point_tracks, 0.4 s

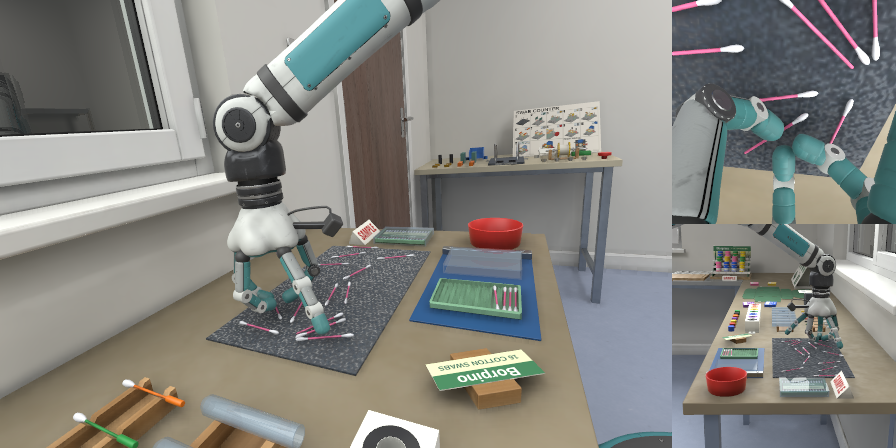R -84 116 502, 11 96 26, -95 18 -27, 14, tips 0 -15 133, 113 -36 129, 9 12 133, -9 12 133, -113 -37 129. Base. Camera 246, -11 -96 -25
0: (264.3, 223.5, 0.472)
1: (288.9, 299.6, 0.507)
2: (266.1, 305.2, 0.498)
3: (0.000, -0.015, 0.133)
4: (0.113, -0.036, 0.129)
5: (0.009, 0.012, 0.133)
6: (-0.009, 0.012, 0.133)
7: (-0.113, -0.037, 0.129)
base: (0.000, 0.000, 0.000)

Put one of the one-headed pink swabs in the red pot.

0: (261.0, 228.1, 0.474)
1: (285.4, 303.7, 0.509)
2: (262.7, 309.3, 0.500)
3: (0.000, -0.014, 0.133)
4: (0.112, -0.036, 0.129)
5: (0.009, 0.011, 0.133)
7: (-0.112, -0.037, 0.130)
